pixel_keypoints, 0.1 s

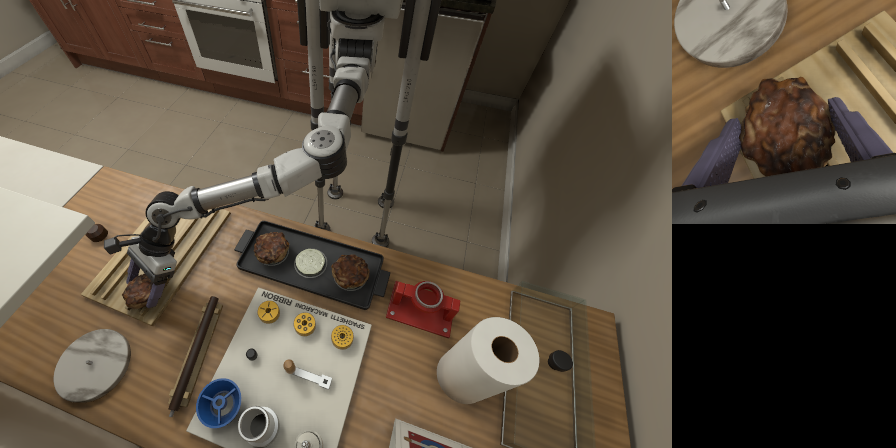R -457 156 796, -43 83 35, -75 -54 37, 78. Base. Camera 786, 0 -56 -83

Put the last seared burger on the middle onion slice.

R318531487316612488295575486
